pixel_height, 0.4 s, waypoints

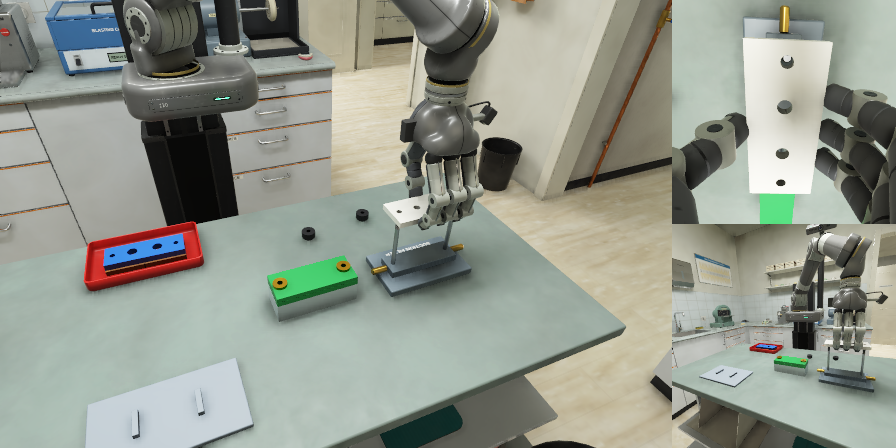R 162 394 591, 1 100 -3, 38 -3 -92, 54, tips 0 -40 176, 30 37 178, 0 38 178, -30 38 178. Base. Camera 545, 1 60 80, 100 -2 0

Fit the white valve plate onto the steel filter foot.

R427207139501500500485t500512498i500494499m500494499r500494499 B500500500
